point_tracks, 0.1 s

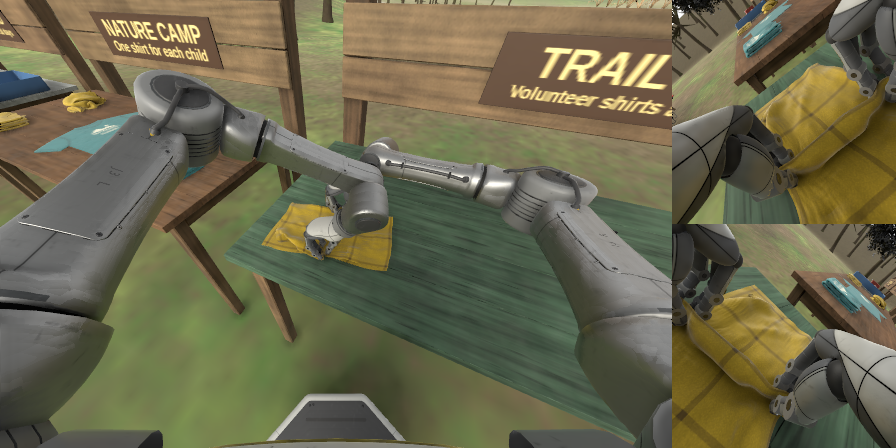R 10 -39 736, 0 69 72, -99 -9 8, 0, tips 16 38 135, 26 53 135, 9 55 136, -11 52 131. L -31 70 632, 0 69 72, 92 29 -27, 0, tips 17 -41 135, 27 -56 136, 8 -57 135, -11 -52 131. Base. Head 0 46. Camera 1321, 0 -69 -72
0: (338.6, 180.3, 0.649)
1: (341.1, 211.1, 0.735)
2: (335.0, 210.6, 0.737)
3: (0.016, 0.038, 0.135)
4: (0.026, 0.053, 0.135)
5: (0.009, 0.055, 0.136)
6: (-0.011, 0.052, 0.131)
10: (322.2, 217.7, 0.545)
11: (327.0, 249.3, 0.629)
12: (320.5, 247.0, 0.635)
13: (0.017, -0.041, 0.135)
14: (0.027, -0.056, 0.136)
15: (0.008, -0.057, 0.135)
16: (-0.011, -0.052, 0.131)
base: (0.000, 0.000, 0.000)
head: (0.000, 0.803)

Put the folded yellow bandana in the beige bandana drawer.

0: (338.8, 180.1, 0.649)
1: (341.3, 211.0, 0.735)
2: (335.2, 210.5, 0.737)
3: (0.022, 0.080, 0.113)
4: (0.018, 0.031, 0.123)
5: (0.005, 0.041, 0.128)
10: (322.0, 217.3, 0.544)
11: (326.9, 249.1, 0.628)
12: (320.2, 246.7, 0.634)
13: (0.022, -0.081, 0.114)
14: (0.019, -0.034, 0.125)
15: (0.006, -0.045, 0.129)
